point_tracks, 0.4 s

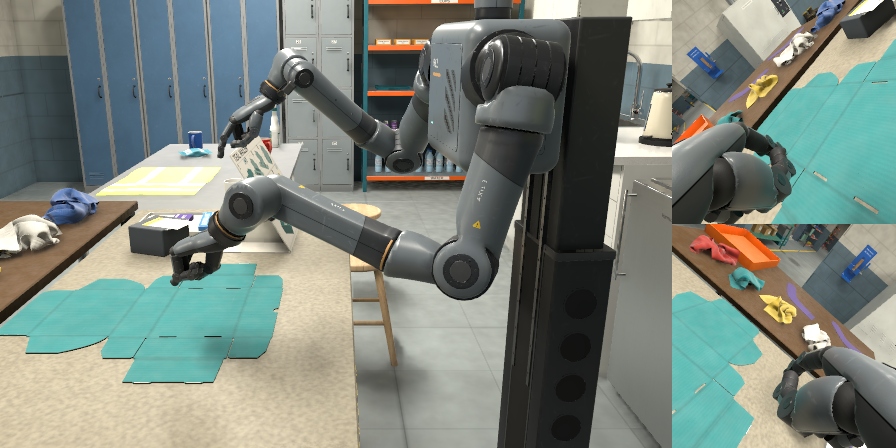R -205 -167 1436, 0 96 29, -100 3 -7, 0, tips 35 78 95, 30 110 120, 6 40 64, -13 37 59. L -245 118 1090, -12 94 31, 91 23 -35, 0, tips 36 -77 95, 29 -107 123, 6 -40 64, -13 -38 59. Base. Camera 1325, 0 -96 -29
0: (244.9, 99.5, 1.402)
1: (251.6, 151.5, 1.437)
2: (243.0, 151.6, 1.436)
3: (0.035, 0.078, 0.095)
4: (0.030, 0.110, 0.120)
5: (0.006, 0.040, 0.064)
6: (-0.013, 0.037, 0.059)
10: (200.8, 225.6, 1.054)
11: (201.6, 290.9, 1.087)
12: (192.3, 287.8, 1.094)
13: (0.036, -0.077, 0.095)
14: (0.029, -0.107, 0.123)
15: (0.006, -0.040, 0.064)
16: (-0.013, -0.038, 0.059)
base: (0.000, 0.000, 0.000)

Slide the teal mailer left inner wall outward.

3: (0.036, 0.077, 0.095)
4: (0.029, 0.111, 0.120)
10: (167.3, 282.3, 0.991)
11: (159.1, 344.3, 1.035)
12: (149.7, 338.8, 1.041)
14: (0.030, -0.111, 0.120)
16: (-0.013, -0.037, 0.060)
